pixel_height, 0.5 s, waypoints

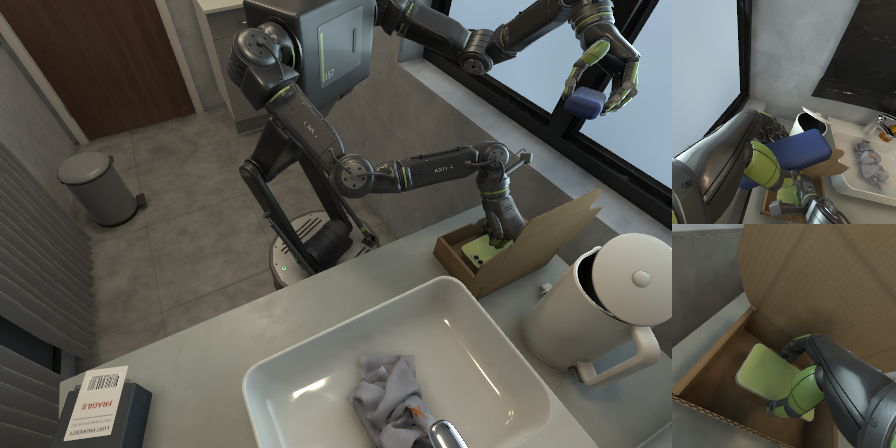R 378 680 498, 1 100 0, 43 -1 -90, 67, tips 14 3 124, 24 84 126, 7 85 125, -10 43 56, -22 42 51. L 456 350 582, -47 66 -59, -78 -1 62, 50, tips 15 -12 125, 22 -77 126, 4 -77 125, -12 -78 122, -28 -77 109. Base. Camera 742, -1 77 64, 100 2 0

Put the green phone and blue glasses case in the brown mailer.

R491254015500499499485t501516500i500493500m500494499r500500500l501500500 L588098392500500500485t500484498i499508498m500506499r500502500l501502500 B500500500
